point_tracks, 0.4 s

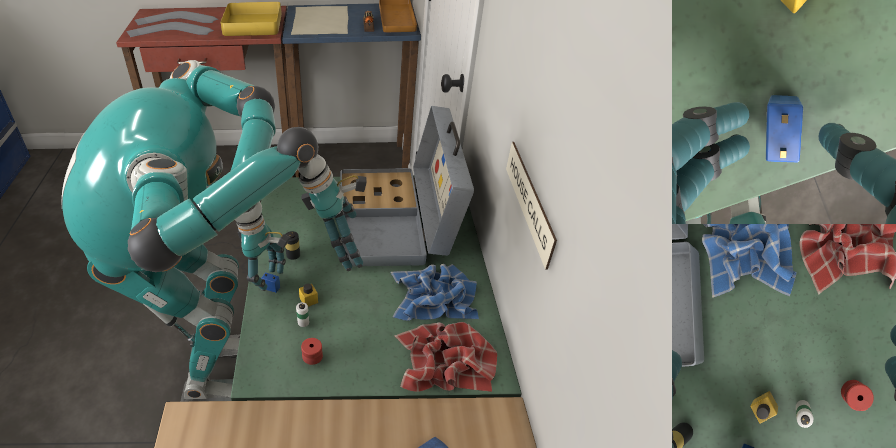R 32 24 1141, 42 68 60, -1 66 -75, 126, tips 0 -75 146, 12 74 147, -12 74 147. L -158 123 1344, 19 79 59, -40 61 -68, 44, tips 0 31 145, 12 -30 147, -12 -30 147. Base. Camera 1014, -2 -75 -66
0: (324.8, 192.6, 1.070)
1: (350.2, 211.6, 1.196)
2: (351.2, 260.7, 1.087)
3: (0.000, -0.075, 0.146)
4: (0.012, 0.074, 0.147)
5: (-0.012, 0.074, 0.147)
10: (254.7, 235.8, 1.273)
11: (261.7, 283.9, 1.322)
12: (274.7, 266.0, 1.366)
13: (0.000, 0.031, 0.145)
14: (0.012, -0.030, 0.147)
15: (-0.012, -0.030, 0.147)
base: (0.000, 0.000, 0.000)

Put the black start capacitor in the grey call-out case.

0: (324.8, 192.5, 1.070)
1: (350.2, 211.6, 1.196)
2: (351.2, 260.7, 1.087)
10: (254.8, 237.3, 1.276)
11: (262.7, 284.1, 1.328)
12: (274.0, 268.3, 1.366)
13: (0.000, 0.026, 0.145)
14: (0.012, -0.025, 0.147)
15: (-0.012, -0.025, 0.147)
